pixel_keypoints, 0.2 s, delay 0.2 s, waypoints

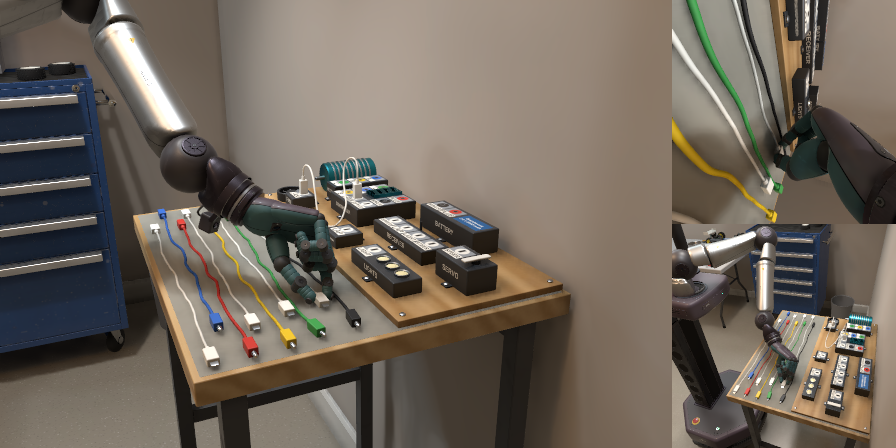R -26 87 808, 33 86 -39, 90 -17 40, 0, tips 15 38 124, 15 61 127, 7 44 67, -9 40 59, -21 40 54. Base. Camera 1190, -2 -94 -34

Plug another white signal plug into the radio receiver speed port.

R450465496471585496485581496t503521492i505472488m500500496r499501497l500501497 B500500500
